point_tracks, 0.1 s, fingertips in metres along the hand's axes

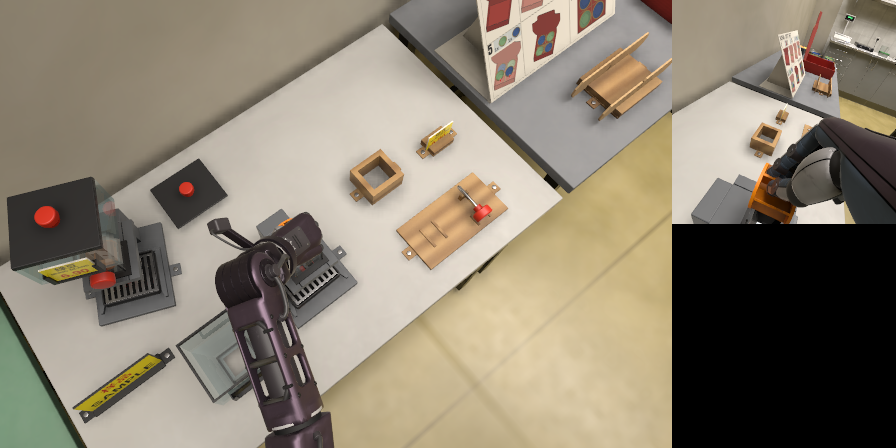R -74 11 830, -22 2 97, 82 -54 20, 0, tips 13 32 105, 20 43 106, 6 44 105, -8 35 49, -18 34 45. Base. Camera 1791, -1 -37 -93
0: (300.5, 229.2, 0.713)
1: (283.2, 233.4, 0.828)
2: (293.7, 226.6, 0.832)
3 thumb: (0.013, 0.032, 0.105)
4 index: (0.020, 0.043, 0.106)
5 middle: (0.006, 0.044, 0.105)
6 ring: (-0.008, 0.035, 0.049)
7 little: (-0.018, 0.034, 0.045)
base: (0.000, 0.000, 0.000)

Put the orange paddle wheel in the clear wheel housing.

0: (307.9, 233.3, 0.717)
1: (289.8, 236.8, 0.832)
2: (300.3, 230.0, 0.836)
3 thumb: (0.014, 0.040, 0.103)
4 index: (0.020, 0.042, 0.105)
5 middle: (0.005, 0.040, 0.103)
6 ring: (-0.008, 0.035, 0.050)
